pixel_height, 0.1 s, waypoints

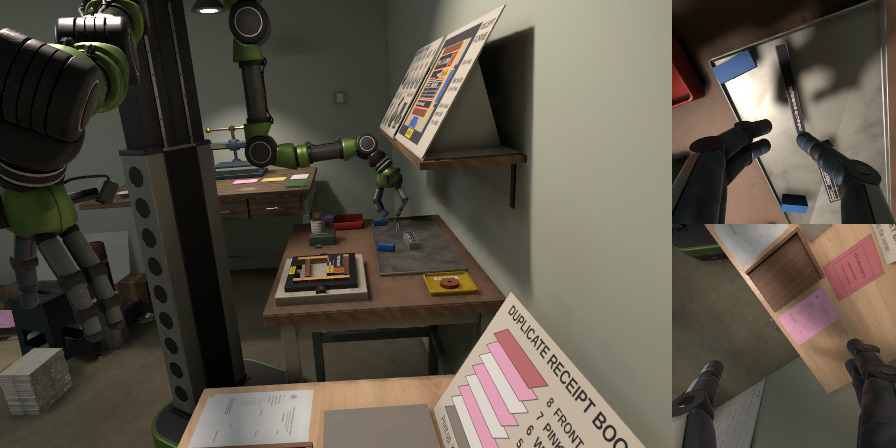R -312 200 425, 0 100 0, 86 0 -50, 126, tips 0 -75 146, 12 74 147, -12 74 147. L 159 396 1417, 3 100 -2, 91 -4 -42, 26, tips 0 22 146, 12 -21 146, -12 -21 146. Base. Camera 473, -2 29 96, 100 7 0

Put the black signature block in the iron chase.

R061307273500500500500 L396214057501468498499t500500500i500500500m500500500 B499500500
